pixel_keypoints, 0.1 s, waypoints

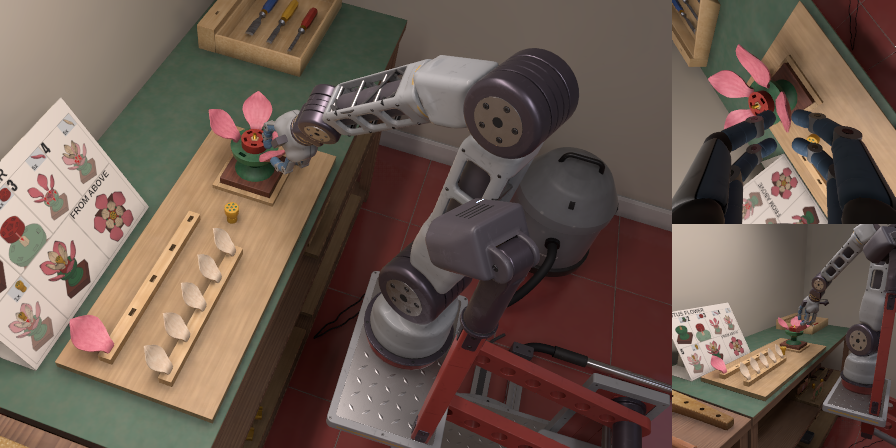R -112 -150 1320, -38 13 92, 38 93 3, 17, tips 18 -16 146, 18 17 146, -18 17 146, -18 -17 146. Base. Camera 1147, 9 -62 -78

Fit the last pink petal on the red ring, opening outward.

R457369490436375492443405492t500499500i500501500m500500500r500500500 B500500500
